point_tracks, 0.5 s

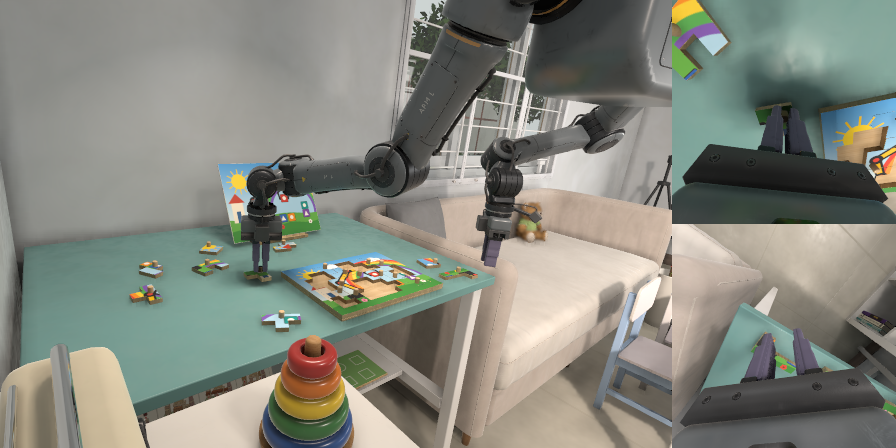R 406 94 1014, -8 96 27, -16 26 -95, 28. L -186 102 941, -8 96 28, 97 1 24, 11. Base. Camera 408, 8 -96 -27
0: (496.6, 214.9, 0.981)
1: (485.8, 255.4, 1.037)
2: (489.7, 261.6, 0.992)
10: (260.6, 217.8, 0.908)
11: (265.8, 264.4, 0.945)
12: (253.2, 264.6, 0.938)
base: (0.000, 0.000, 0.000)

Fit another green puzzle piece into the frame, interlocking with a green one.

0: (496.6, 214.9, 0.981)
1: (485.8, 255.3, 1.037)
2: (489.7, 261.6, 0.992)
10: (272.3, 206.5, 0.882)
11: (274.7, 255.6, 0.913)
12: (266.8, 254.4, 0.917)
